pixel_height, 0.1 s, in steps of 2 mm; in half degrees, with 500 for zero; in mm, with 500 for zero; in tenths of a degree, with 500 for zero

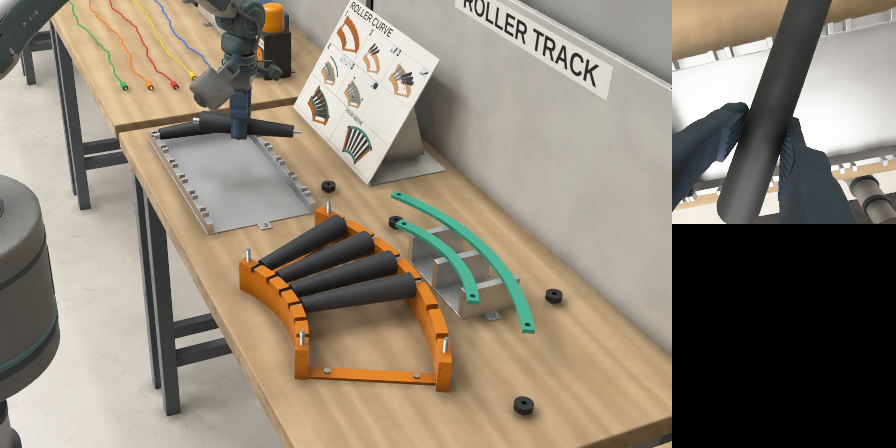R -179 881 1786, -3 100 -4, -8 -4 -100, 35. Base. Camera 1838, 1 52 85, 100 -3 0

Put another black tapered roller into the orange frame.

R256142480498535500484
